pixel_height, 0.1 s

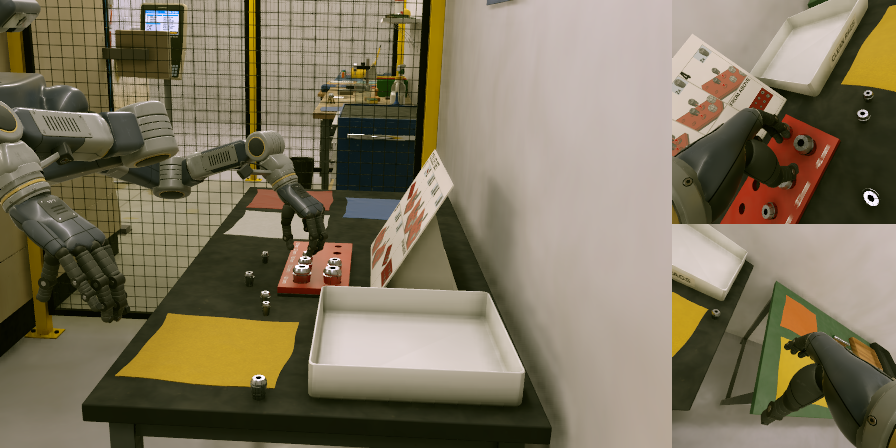R -315 341 828, 0 100 0, 94 0 -34, 96, tips 15 -12 123, 21 106 124, 4 106 125, -13 107 122, -28 104 102. L -64 462 1452, 0 100 0, -83 0 55, 41, tips 15 -19 124, 24 -75 126, 6 -75 126, -10 -40 66, -21 -39 60. Base. Camera 554, 1 27 96, 100 -2 0

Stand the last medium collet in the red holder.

R081299213 L297252092500504500501t500501501i500500500m500500500l499500499 B500500500
